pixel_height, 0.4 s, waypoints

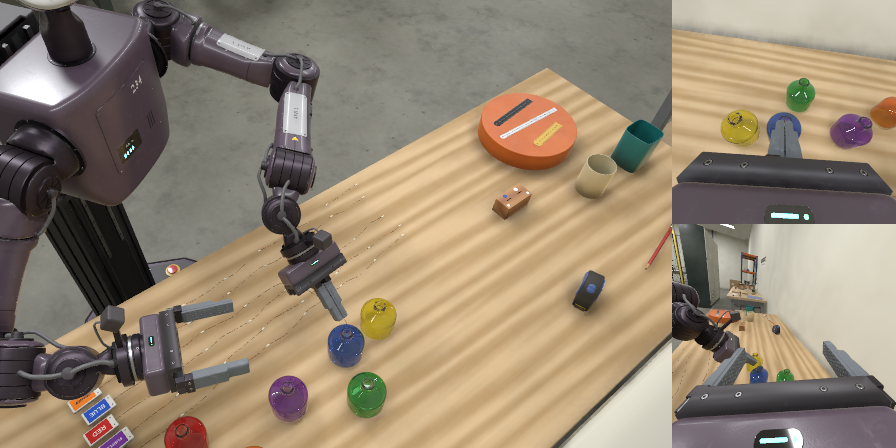R -129 737 377, 95 7 31, 31 -26 -91, 110. L 26 912 514, 50 65 -58, -75 0 -66, 0. Camera 1023, 2 79 62, 100 -2 0

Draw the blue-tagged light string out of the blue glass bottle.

R231334287500500500500 L326293141501500501502
